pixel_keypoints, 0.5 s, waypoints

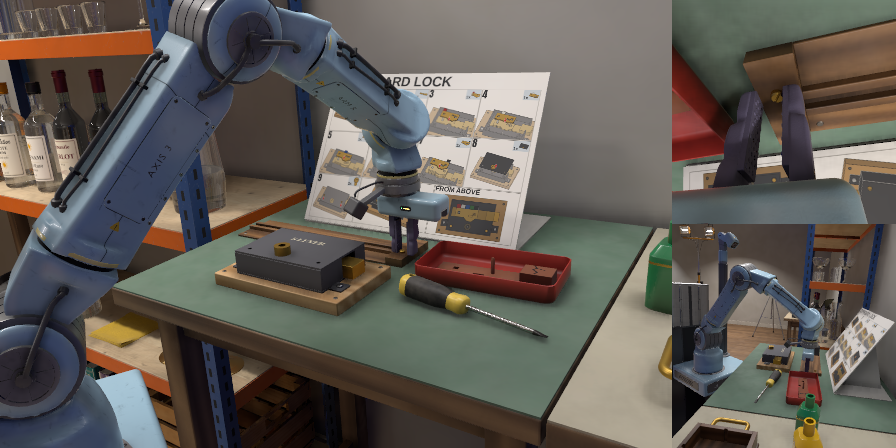R 102 33 973, 7 94 32, -81 -13 57, 16. Base. Camera 375, -7 -94 -32

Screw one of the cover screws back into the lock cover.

R560421499569532504558529495 B500500500
